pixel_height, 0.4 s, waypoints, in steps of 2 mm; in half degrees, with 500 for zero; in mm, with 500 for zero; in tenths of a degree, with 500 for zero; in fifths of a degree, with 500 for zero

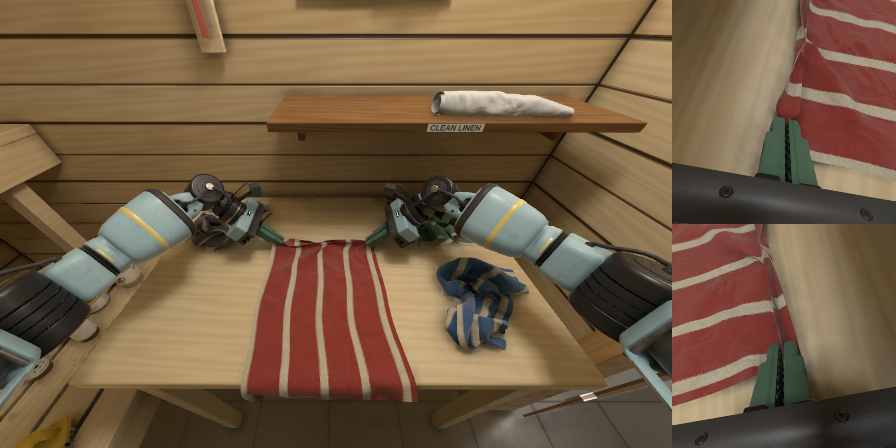R 95 439 420, -68 74 1, 1 -1 100, 3. L -156 439 422, 68 74 1, 0 1 -100, 2. Base. Head 0 42. Camera 1263, 0 67 74, 100 0 0

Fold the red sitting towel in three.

R370240411500500500497 L278239411500501501499 B500500500 E499500
